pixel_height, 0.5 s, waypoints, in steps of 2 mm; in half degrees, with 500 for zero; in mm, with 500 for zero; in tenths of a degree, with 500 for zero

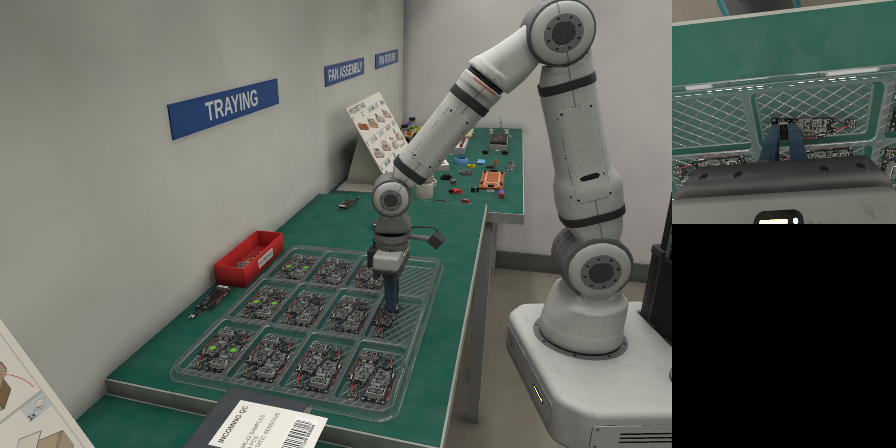R 93 514 913, 1 100 0, -32 0 -95, 12. Base. Camera 1410, -1 35 94, 100 3 0

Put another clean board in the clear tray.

R391301448500500500513 B500500499
